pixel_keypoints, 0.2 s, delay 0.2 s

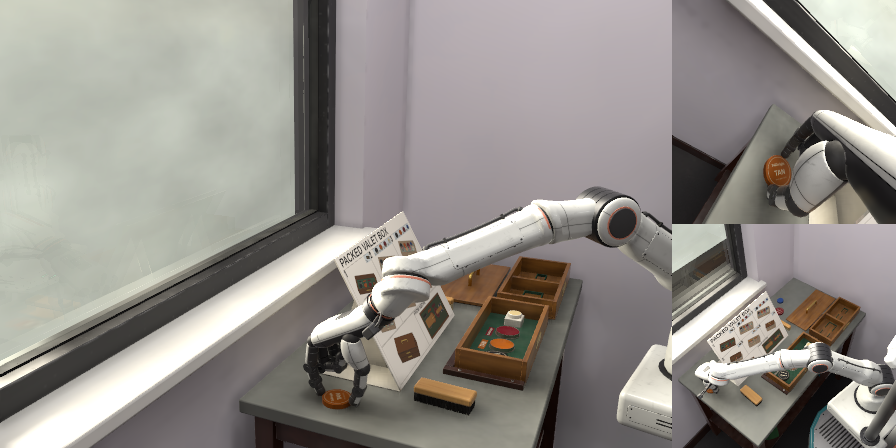R 0 330 1323, 1 95 32, -88 -14 46, 34, tips 21 27 176, 21 102 178, 9 62 94, -14 58 85, -30 58 76. Base. Camera 703, 1 -96 -27

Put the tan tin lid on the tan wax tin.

R514627468522715471504708467t501508499i501493499m500501500r499502499l501500500 B500500500
